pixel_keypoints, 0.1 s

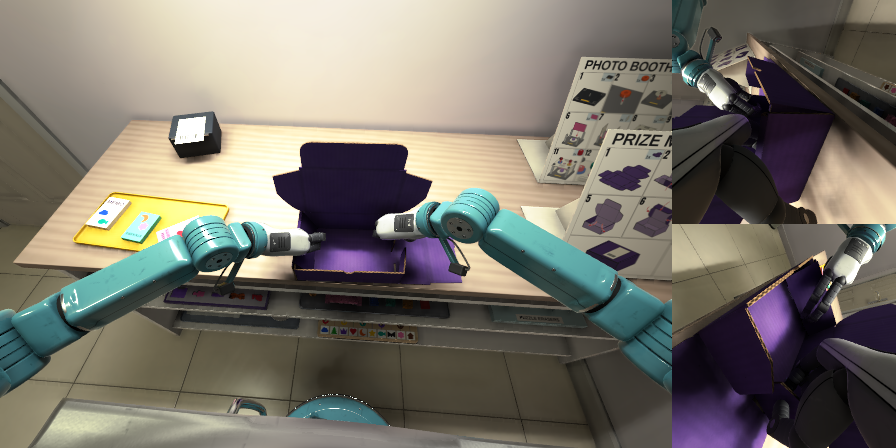R 129 26 641, 12 17 98, -99 -8 13, 0, tips 17 36 107, 20 50 108, 6 45 61. L -87 38 628, 2 -3 100, -100 1 2, 67, tips 15 -6 124, 21 -88 125, 5 -87 125. Base. Head 5 54. Camera 563, 0 -58 -81

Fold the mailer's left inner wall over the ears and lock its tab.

R558510515559522512550521512t504524485i504482484m500500502 L451532504444522503479522504t500499500i500502500m500499500 E500500
